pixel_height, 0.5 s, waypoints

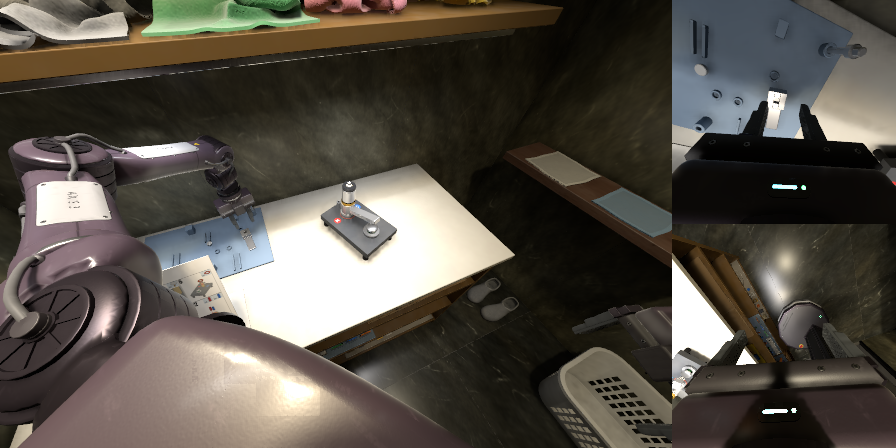R 408 392 43, 0 100 0, 3 0 -100, 110. L -330 610 522, 0 100 0, 79 0 61, 45. Base. Camera 686, 0 77 64, 100 0 0

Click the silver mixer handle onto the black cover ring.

R614372294 L242226055499511500500 B500500500
